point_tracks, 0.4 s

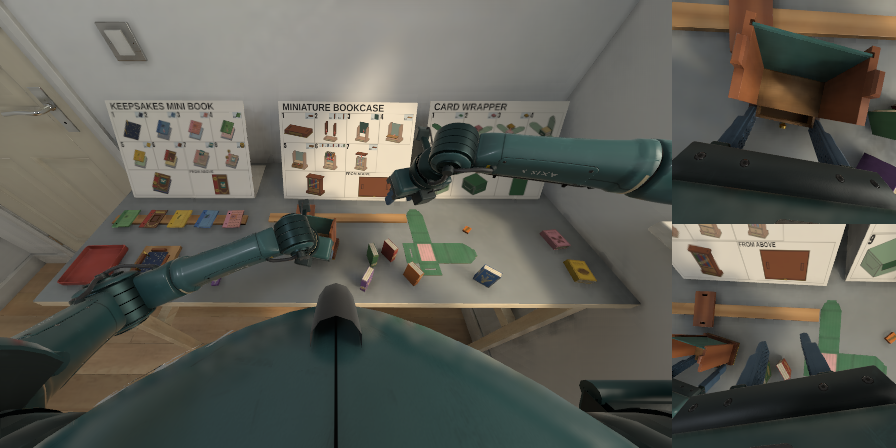R 155 -64 546, -12 24 96, 96 -21 18, 44. L -57 76 600, 8 27 96, 98 18 -13, 73. Base. Head 0 50. Camera 542, 0 -65 -76
0: (423.3, 174.6, 0.430)
1: (386.3, 199.2, 0.540)
2: (410.4, 194.3, 0.552)
10: (304.0, 242.9, 0.485)
11: (330.5, 254.7, 0.594)
12: (297.1, 247.9, 0.606)
base: (0.000, 0.000, 0.000)
head: (0.000, 0.868)

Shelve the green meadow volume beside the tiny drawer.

0: (423.2, 174.6, 0.430)
1: (386.2, 199.2, 0.540)
2: (410.3, 194.3, 0.551)
10: (304.5, 243.0, 0.485)
11: (333.3, 255.4, 0.593)
12: (294.4, 247.4, 0.607)
